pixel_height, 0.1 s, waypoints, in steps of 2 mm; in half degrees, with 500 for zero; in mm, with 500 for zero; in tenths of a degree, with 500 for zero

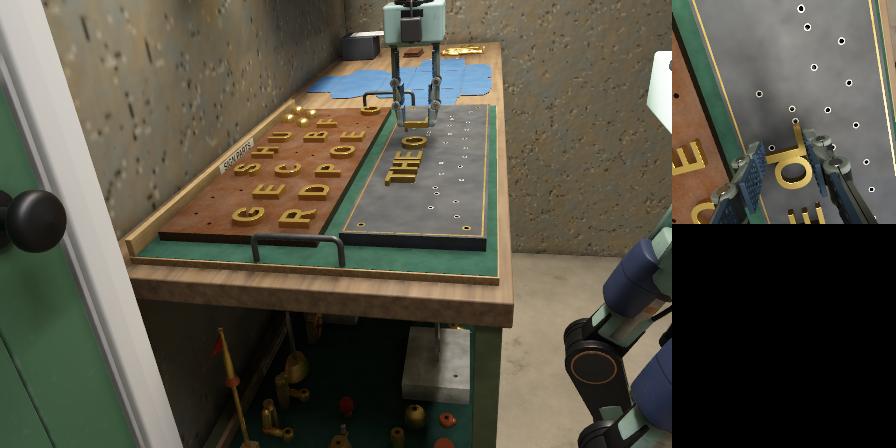R 116 277 942, -1 100 0, 97 1 -25, 40. Base. Camera 1202, -4 46 89, 100 9 0

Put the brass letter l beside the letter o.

R416122454500501500488 B500500500
